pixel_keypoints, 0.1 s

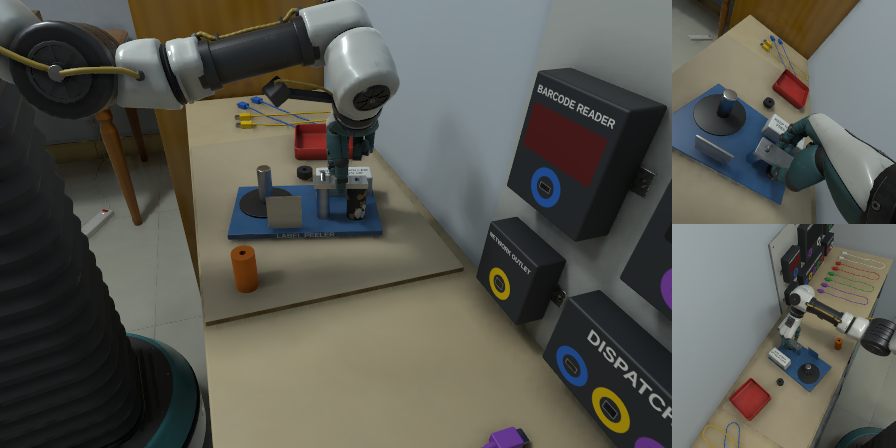R 6 -75 695, -1 81 59, -7 -59 81, 23, tips 15 27 124, 24 65 126, 6 65 125, -10 40 63, -21 39 57. Base. Camera 443, 1 -81 -59

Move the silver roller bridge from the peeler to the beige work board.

R504319500503434508502421491t501515496i499491497m500495498r500500498l501500499 B500500500
